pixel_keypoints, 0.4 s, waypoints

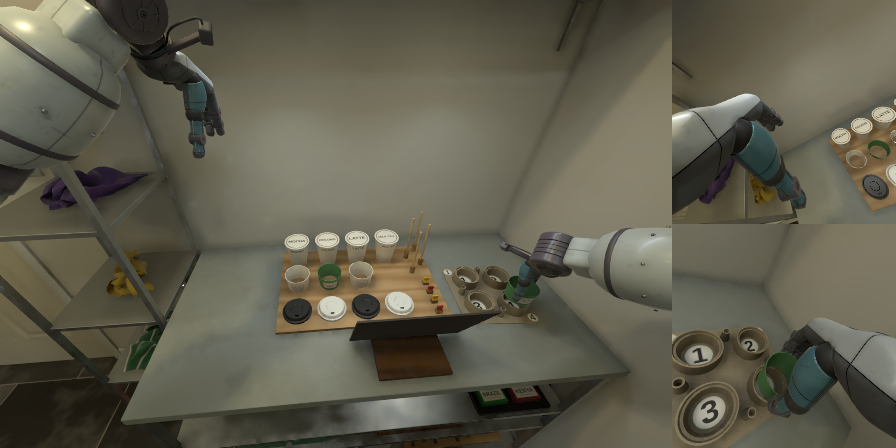R 584 196 829, 0 82 58, 73 -40 56, 75, tips 22 9 153, 33 104 155, 9 106 155. L -277 -186 574, 0 81 58, 12 58 -81, 119, tips 22 14 152, 30 -130 154, 6 -130 154. Base. Camera 746, 0 -81 -58

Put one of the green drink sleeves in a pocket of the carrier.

R700554513679607515688584509t501501500i500498500m500500500 L355276500362387500380356500 B500500500
